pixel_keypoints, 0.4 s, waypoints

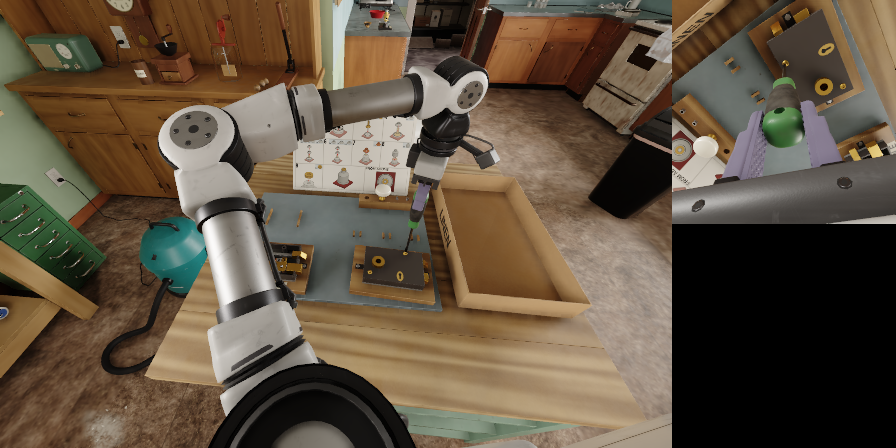R 180 -54 546, 0 67 74, -43 67 -61, 31. Base. Camera 613, 0 -69 -73

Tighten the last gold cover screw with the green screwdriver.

R599388494577454490589472501 B500500500
